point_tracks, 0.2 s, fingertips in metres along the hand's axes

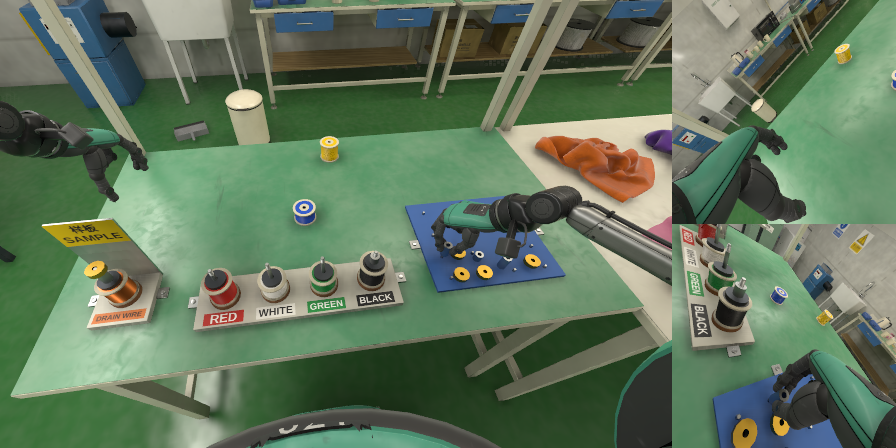R 240 48 629, -1 63 77, -75 -52 42, 10, tips 14 33 125, 24 56 126, 6 59 125, -10 40 62, -21 39 56. L -419 -90 584, 0 62 78, -16 77 -61, 74, tips 15 -2 125, 23 -91 125, 7 -91 125, -10 -40 66, -22 -39 59. Base. Head -8 49. Camera 569, 1 -63 -78
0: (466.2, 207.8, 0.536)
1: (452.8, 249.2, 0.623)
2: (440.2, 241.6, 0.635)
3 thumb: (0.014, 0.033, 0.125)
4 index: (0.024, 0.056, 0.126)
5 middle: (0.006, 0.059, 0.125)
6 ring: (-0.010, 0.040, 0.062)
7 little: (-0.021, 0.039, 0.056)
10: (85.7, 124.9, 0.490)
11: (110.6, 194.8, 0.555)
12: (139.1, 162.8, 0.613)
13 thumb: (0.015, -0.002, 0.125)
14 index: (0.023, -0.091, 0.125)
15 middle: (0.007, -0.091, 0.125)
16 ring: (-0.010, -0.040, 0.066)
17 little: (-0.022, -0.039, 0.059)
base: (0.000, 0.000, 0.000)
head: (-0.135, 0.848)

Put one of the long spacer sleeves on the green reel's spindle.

0: (465.7, 193.6, 0.501)
1: (449.4, 238.1, 0.590)
2: (440.3, 233.1, 0.598)
3 thumb: (0.016, 0.044, 0.122)
4 index: (0.023, 0.049, 0.124)
5 middle: (0.006, 0.055, 0.123)
6 ring: (-0.010, 0.040, 0.059)
7 little: (-0.021, 0.040, 0.054)
10: (85.5, 124.9, 0.490)
11: (110.5, 194.7, 0.555)
12: (138.9, 162.8, 0.613)
17 little: (-0.021, -0.039, 0.059)
head: (-0.137, 0.846)
